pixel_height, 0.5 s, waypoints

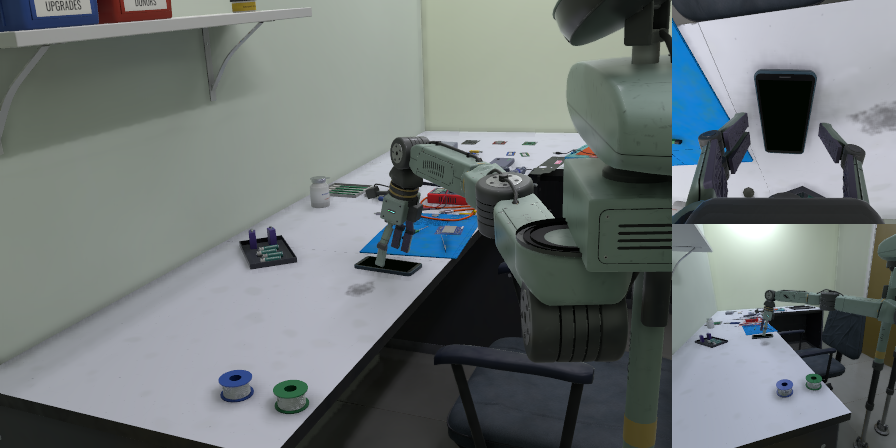R 87 551 1563, -21 96 19, -53 5 -85, 87. Camera 589, -2 29 96, 100 7 0

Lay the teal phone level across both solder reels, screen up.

R390259020500500500473
